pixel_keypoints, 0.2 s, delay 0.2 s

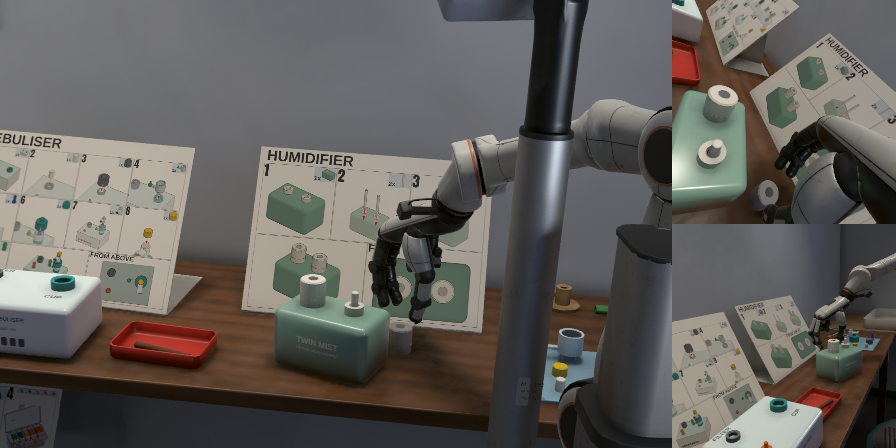R 108 127 1582, -4 95 31, -50 -29 82, 52, tips 21 30 176, 34 103 178, 9 103 178, -14 57 94, -30 55 85. Camera 688, 5 -95 -31

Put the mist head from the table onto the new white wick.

R569515501578633500552607502t500500500i500500500m500500500r500500500l500500500
